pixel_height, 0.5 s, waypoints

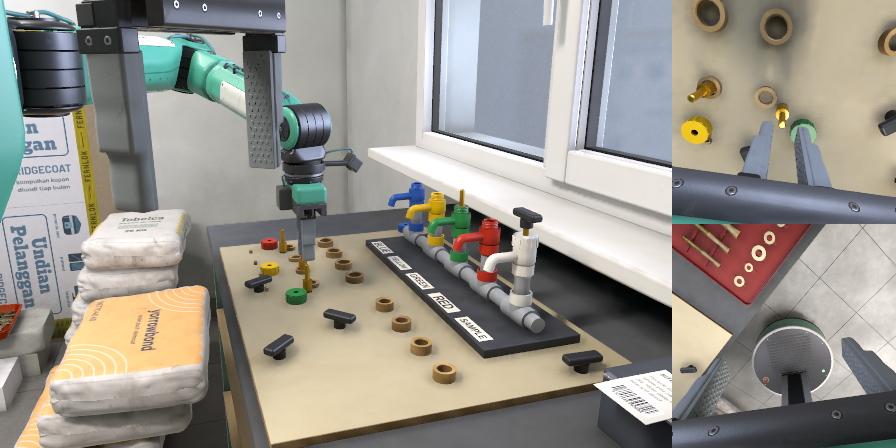R -74 59 327, 0 100 0, -41 0 -91, 110. L -56 315 919, 0 100 0, 27 0 -96, 22. Base. Camera 403, 0 28 96, 100 2 0

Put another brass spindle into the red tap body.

R208164344 L305268053501499500500
